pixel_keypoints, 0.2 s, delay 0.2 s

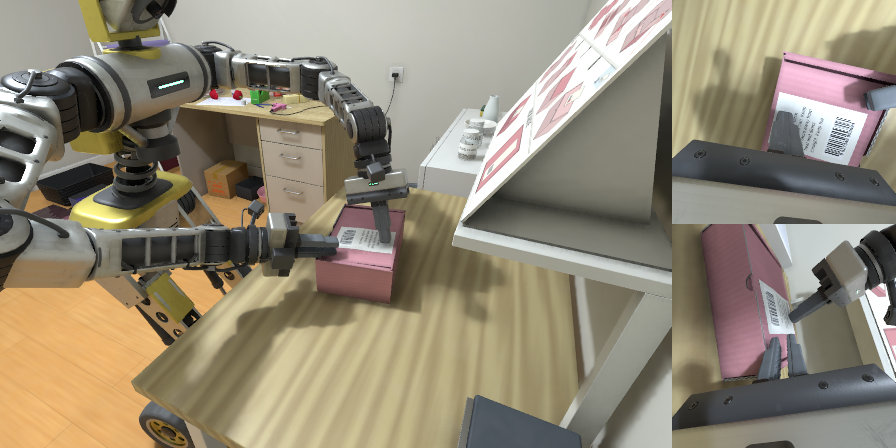R -10 41 665, 94 3 34, 24 -79 -56, 10. L 95 23 688, 19 95 23, -94 11 32, 0. Base. Camera 473, -1 -85 -52

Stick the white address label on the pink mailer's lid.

R431536505493549508497527503 L515427518516518522526517523 B500500500
